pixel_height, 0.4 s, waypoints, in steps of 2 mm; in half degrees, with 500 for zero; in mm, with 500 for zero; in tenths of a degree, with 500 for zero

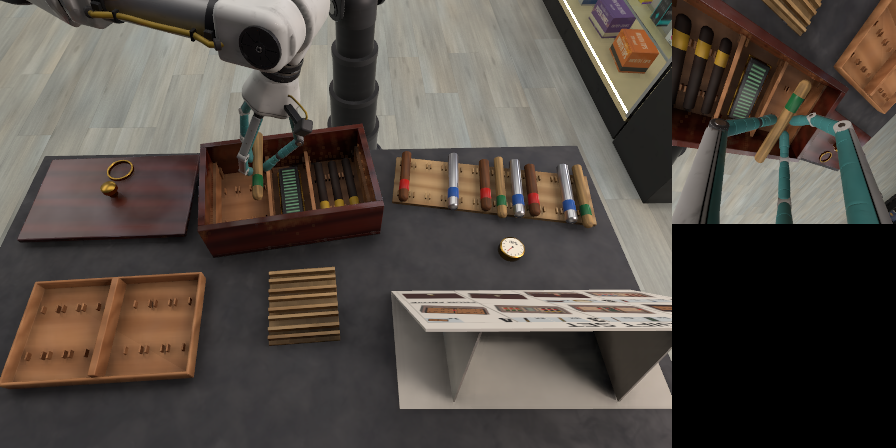R -154 549 469, -33 94 -3, -94 -33 -10, 20, tips 0 -18 199, 13 9 199, -13 8 199. Base. Camera 1541, -2 85 53, 100 2 0

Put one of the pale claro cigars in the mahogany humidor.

R214168496499495506485t500503499i500497500m501497499 B500500500
